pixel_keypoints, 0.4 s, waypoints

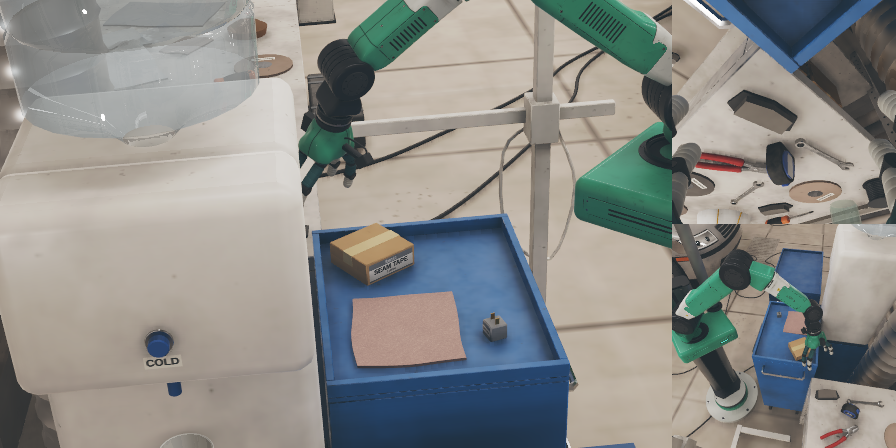R -37 -56 1895, -21 72 66, -64 41 -65, 122, tips 18 -69 147, 18 69 147, -18 69 147, -18 -69 147. Camera 970, -6 -87 -49

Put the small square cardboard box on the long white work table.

R547389448575457444503502453t500500500i500501501m500501500r500500500
